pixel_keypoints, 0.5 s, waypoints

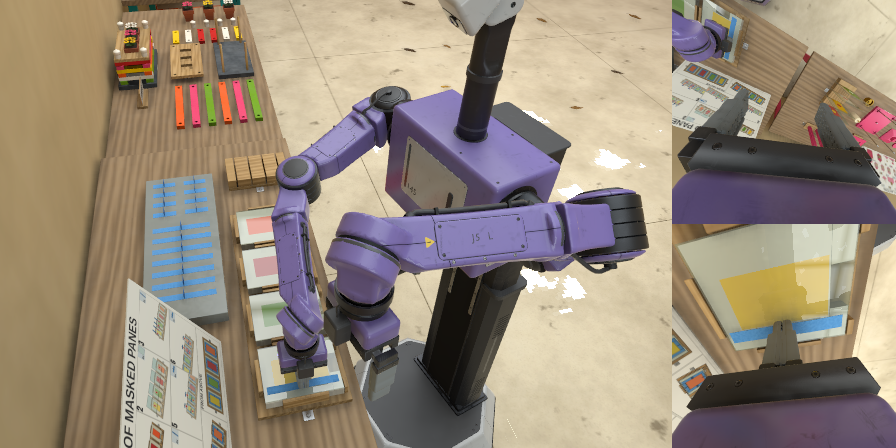R -71 332 1164, -2 73 68, 97 -14 18, 1. L 29 182 734, -2 73 68, 50 60 -63, 94. Base. Camera 1054, 2 -73 -68

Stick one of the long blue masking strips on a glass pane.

R465684502458734501474730503 L526615500 B500500500
